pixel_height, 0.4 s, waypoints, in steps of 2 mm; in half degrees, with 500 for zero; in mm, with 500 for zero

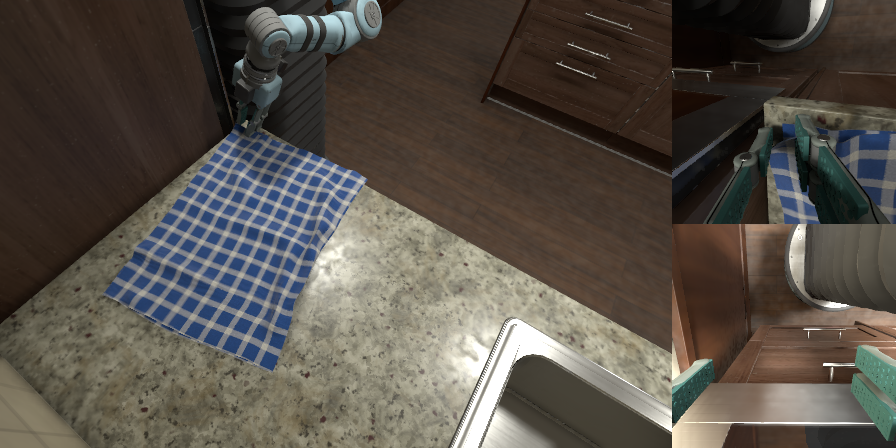R -544 651 1009, 0 100 0, 82 0 -57, 120. L -176 587 636, -31 95 9, 79 31 -53, 22. Camera 1527, 3 85 53, 100 -3 0

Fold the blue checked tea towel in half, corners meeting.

L248110483500500500500
